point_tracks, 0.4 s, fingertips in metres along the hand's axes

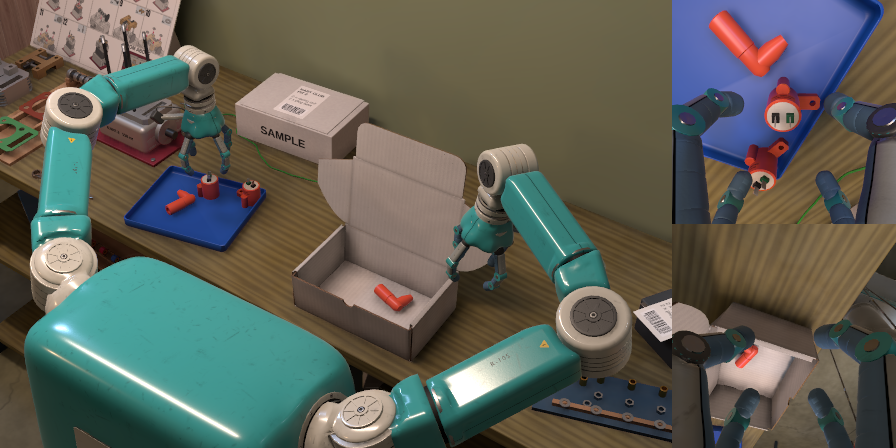R 222 70 1610, -13 70 70, -85 29 -44, 60, tips 0 -37 123, 37 0 123, 0 37 123, -37 0 123. L -258 -130 2024, 3 77 64, -73 -42 54, 78, tips 0 46 123, 46 0 123, 0 -46 123, -46 0 123. Base. Camera 1296, -1 -76 -64
0: (491.3, 213.9, 1.526)
1: (492.8, 259.1, 1.628)
2: (453.5, 274.3, 1.593)
3 thumb: (0.000, -0.037, 0.123)
4 index: (0.037, 0.000, 0.123)
5 middle: (0.000, 0.037, 0.123)
6 ring: (-0.037, 0.000, 0.123)
10: (200.0, 108.3, 1.948)
11: (191.0, 149.4, 2.051)
12: (223.2, 167.9, 1.998)
13 thumb: (0.000, 0.046, 0.123)
14 index: (0.046, 0.000, 0.123)
15 middle: (0.000, -0.046, 0.123)
16 ring: (-0.046, 0.000, 0.123)
base: (0.000, 0.000, 0.000)

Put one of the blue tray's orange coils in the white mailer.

0: (491.1, 214.0, 1.526)
1: (492.6, 259.2, 1.628)
2: (453.5, 274.3, 1.593)
3 thumb: (0.000, -0.036, 0.123)
5 middle: (0.000, 0.036, 0.123)
6 ring: (-0.036, 0.000, 0.123)
10: (200.7, 114.0, 1.955)
11: (193.4, 155.5, 2.056)
12: (222.1, 172.3, 2.008)
13 thumb: (0.000, 0.041, 0.123)
14 index: (0.041, 0.000, 0.123)
15 middle: (0.000, -0.041, 0.123)
16 ring: (-0.041, 0.000, 0.123)
base: (0.000, 0.000, -0.001)
